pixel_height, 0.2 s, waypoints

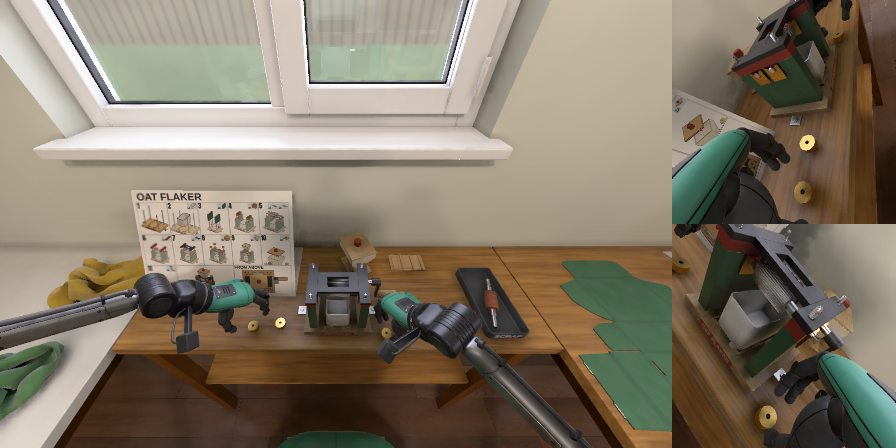R 127 540 241, 1 100 -1, -38 1 92, 35, tips 15 22 124, 24 72 125, 6 72 125, -10 41 66, -21 39 59. L -214 535 261, 1 100 0, -78 1 -62, 63, tips 15 -8 124, 24 -86 126, 6 -86 126, -10 -40 66, -21 -39 59. Head 0 38. Camera 585, 0 66 75, 100 0 0

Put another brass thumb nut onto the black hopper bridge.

R387329030500500500499t500500500m500500500r500500500l500500500 L249320036500500500482t500488500i500511500m500511500r500500499l501500499 E500500
